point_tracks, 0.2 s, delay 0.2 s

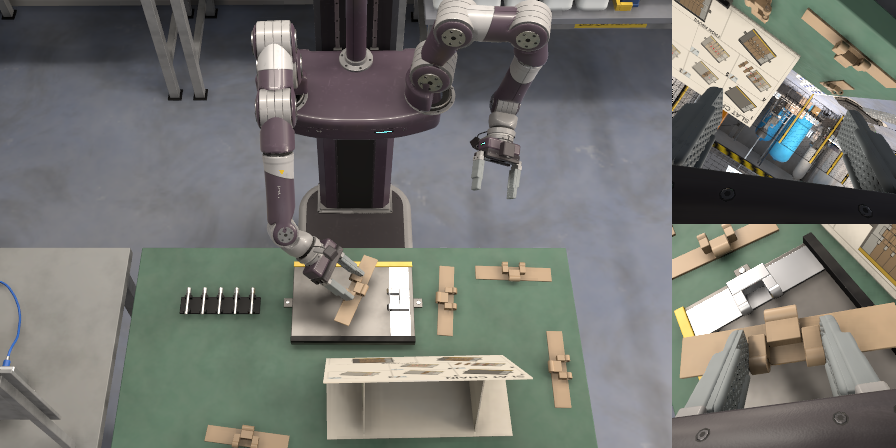R 39 144 1869, 72 58 39, -39 79 -47, 57. L 393 -85 1946, -15 98 -15, 91 20 36, 94. Base. Camera 1775, -2 -51 -86
0: (314.7, 254.9, 1.822)
1: (357.3, 269.9, 1.887)
2: (345.2, 296.6, 1.851)
10: (499.0, 142.2, 1.964)
11: (512.2, 193.5, 1.967)
12: (473.8, 183.8, 1.925)
base: (0.000, 0.000, 0.000)

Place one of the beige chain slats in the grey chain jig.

0: (327.5, 267.0, 1.813)
1: (367.9, 273.6, 1.888)
2: (365.3, 297.9, 1.855)
10: (499.0, 142.4, 1.964)
11: (512.2, 193.6, 1.967)
12: (473.8, 183.9, 1.925)
